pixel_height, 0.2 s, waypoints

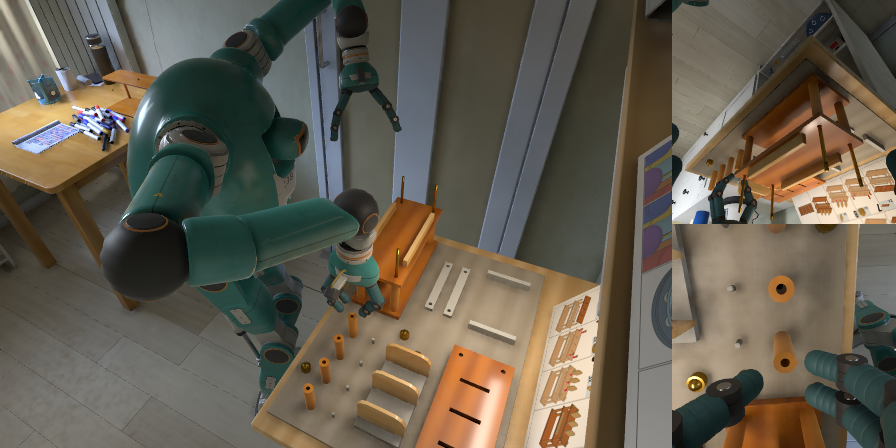R 0 653 511, -3 100 3, -88 -5 47, 26, tips 0 -22 145, 12 21 146, -12 21 146. L 44 503 900, 10 87 -49, 99 -3 16, 126, tips 0 75 145, 12 -74 147, -12 -74 147. Base. Camera 753, -3 66 75, 100 5 0

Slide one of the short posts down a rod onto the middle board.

R352306097500500500501t500500500i500500500m500500500 L364129250500500500500 B500500500
